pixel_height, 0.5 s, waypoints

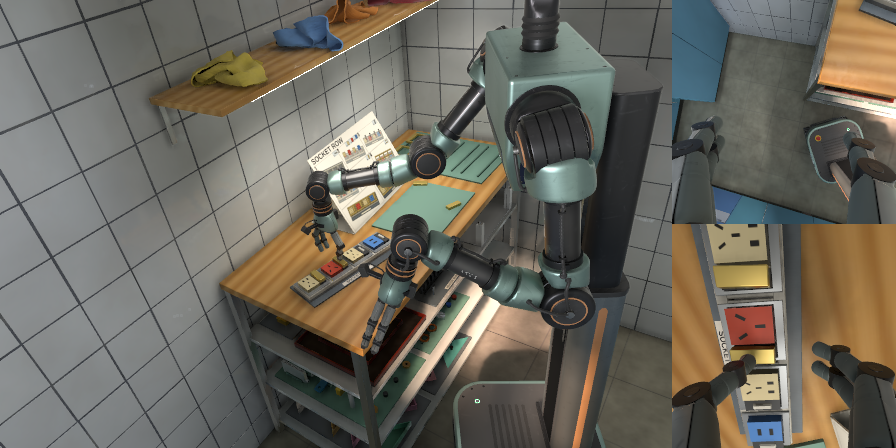R -158 943 1247, 0 100 -1, -63 1 78, 61, tips 0 -40 146, 12 39 147, -12 38 146. L -15 795 773, -29 96 3, 45 11 88, 126, tips 0 75 145, 12 -74 147, -12 -74 147. Base. Camera 1011, -9 56 82, 99 15 0

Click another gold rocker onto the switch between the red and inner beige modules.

R331254052500500500501t500499500i500500500m500500500 L384322217 B500500500
